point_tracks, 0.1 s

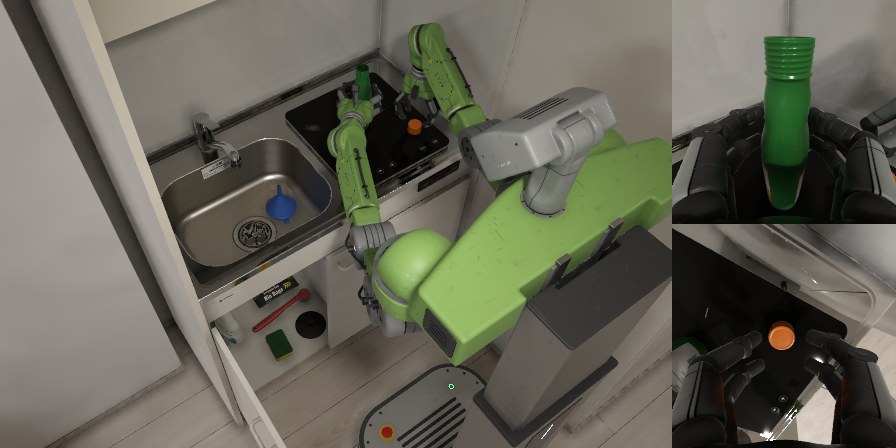R 224 -300 1740, 1 59 81, 89 36 -27, 48, tips 19 -32 147, 18 32 147, -18 32 147, -18 -32 146. L 70 -362 1724, 17 -65 74, 98 14 -11, 46, tips 19 33 146, 18 -30 147, -18 -31 147, -18 35 146. Camera 2004, -1 -59 -81
0: (420.3, 81.1, 1.643)
1: (404.5, 110.8, 1.749)
2: (427.4, 118.5, 1.730)
3: (0.019, -0.032, 0.147)
4: (0.018, 0.032, 0.147)
5: (-0.018, 0.032, 0.147)
6: (-0.018, -0.032, 0.146)
10: (353.9, 113.8, 1.634)
11: (372.4, 92.5, 1.720)
12: (348.5, 89.7, 1.727)
13: (0.019, 0.033, 0.146)
14: (0.018, -0.030, 0.147)
15: (-0.018, -0.031, 0.147)
16: (-0.018, 0.035, 0.146)

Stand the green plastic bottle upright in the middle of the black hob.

0: (420.2, 81.1, 1.643)
1: (404.5, 110.8, 1.749)
2: (427.3, 118.5, 1.731)
6: (-0.018, -0.032, 0.147)
10: (353.2, 116.1, 1.627)
11: (376.1, 95.1, 1.712)
12: (343.7, 91.3, 1.721)
13: (0.019, 0.043, 0.146)
14: (0.018, -0.043, 0.147)
15: (-0.018, -0.043, 0.147)
16: (-0.018, 0.045, 0.146)
